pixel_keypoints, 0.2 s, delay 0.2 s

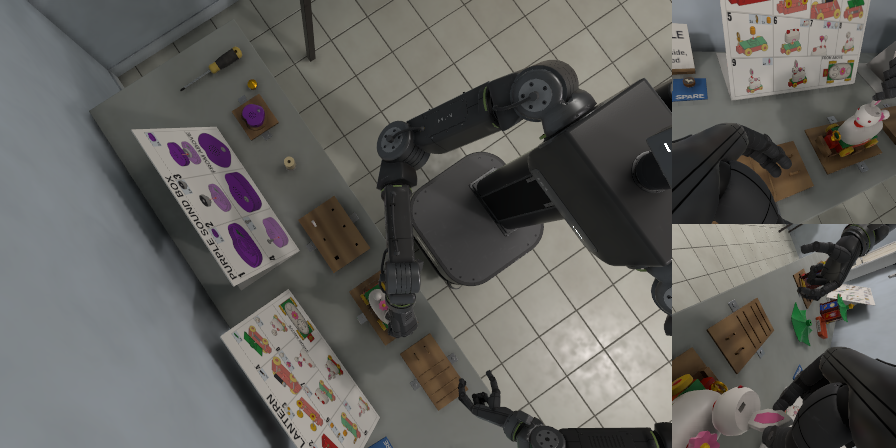R 135 232 1120, -36 28 89, 55 83 -4, 5, tips 12 26 104, 14 50 105, 5 37 52, -9 36 47, -19 35 42. L 329 366 1106, -9 -73 68, 82 -44 -36, 52, tips 12 -7 105, 20 -71 106, 5 -72 105, -8 -33 55, -18 -33 50. Base. Camera 2058, 1 -9 -100

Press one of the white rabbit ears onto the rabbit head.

R581636499553639499557649499t499508498i501492498m500500500r500500500l500500500 L654809500651724501625736499t500500500i500500500m500499500r500499499l500500500 B500500500
